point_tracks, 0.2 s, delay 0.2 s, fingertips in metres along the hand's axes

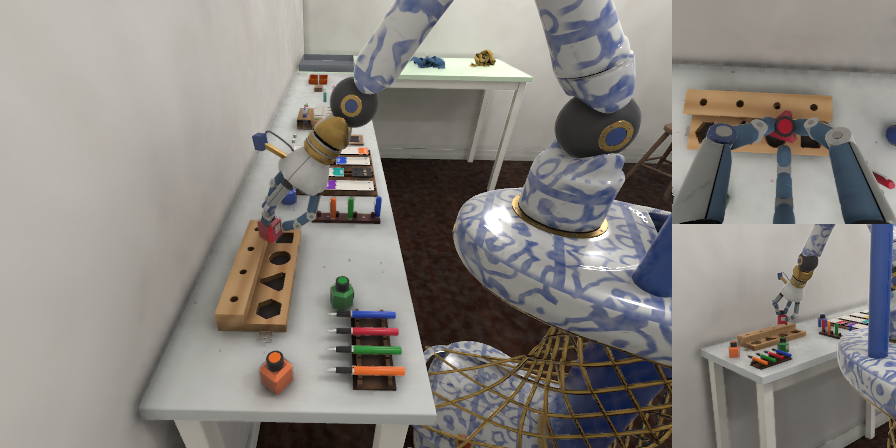R -116 -15 667, -57 69 45, 38 -26 89, 29, tips 0 -19 145, 13 12 147, -26 16 146. Base. Camera 471, 2 -83 -56
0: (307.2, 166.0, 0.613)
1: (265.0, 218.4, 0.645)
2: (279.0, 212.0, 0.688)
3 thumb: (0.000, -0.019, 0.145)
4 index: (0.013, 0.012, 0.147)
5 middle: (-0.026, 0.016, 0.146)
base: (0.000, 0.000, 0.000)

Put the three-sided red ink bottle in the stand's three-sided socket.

0: (314.7, 193.4, 0.569)
1: (272.4, 250.5, 0.599)
2: (280.7, 243.6, 0.631)
3 thumb: (0.000, -0.010, 0.141)
4 index: (0.004, -0.001, 0.141)
5 middle: (-0.027, 0.016, 0.147)
